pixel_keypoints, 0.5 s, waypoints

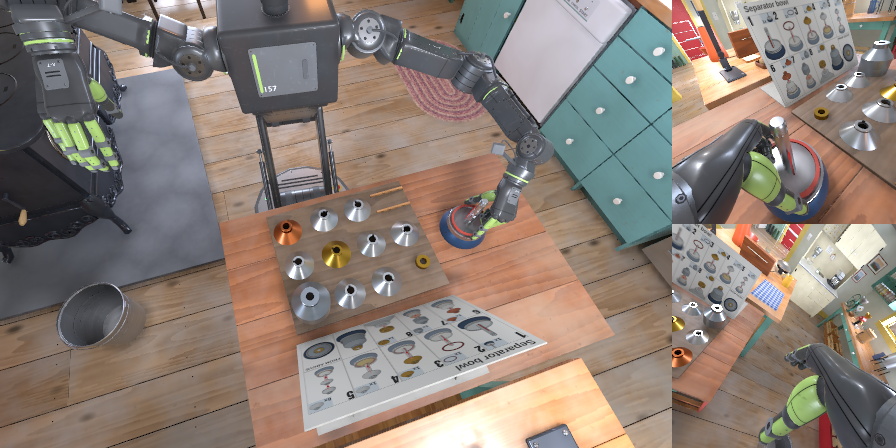R -395 -154 565, -1 44 90, 19 88 -43, 96, tips 15 -12 123, 21 106 124, 4 106 125, -13 107 122, -28 104 102. L 369 -13 866, -46 38 80, 3 -89 45, 65, tips 15 8 124, 15 -101 125, 6 -44 73, -10 -40 64, -22 -39 58. Base. Camera 827, 1 -44 -90

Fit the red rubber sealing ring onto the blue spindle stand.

R227284500 L672462502630469504636514500t500502500i500498500m500500500r500500501l500500500 B500500500
